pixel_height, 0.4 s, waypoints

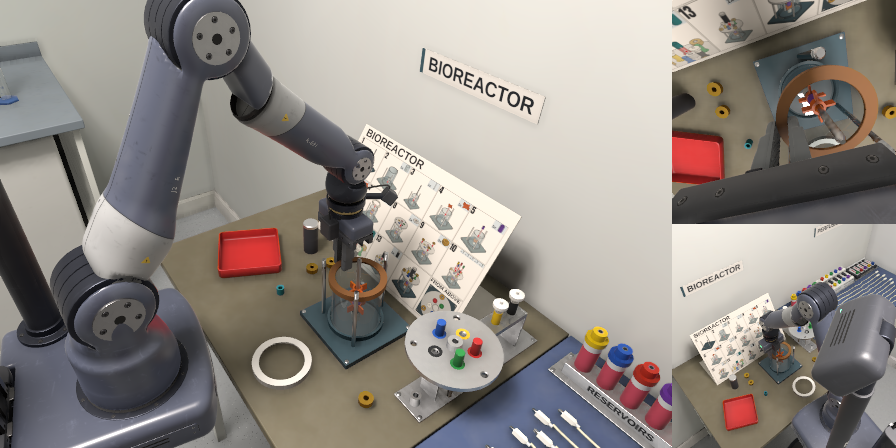R 27 637 724, -1 100 0, 57 0 -82, 13. Base. Camera 772, 1 60 80, 100 -2 0

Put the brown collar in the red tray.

R343234197500498500495
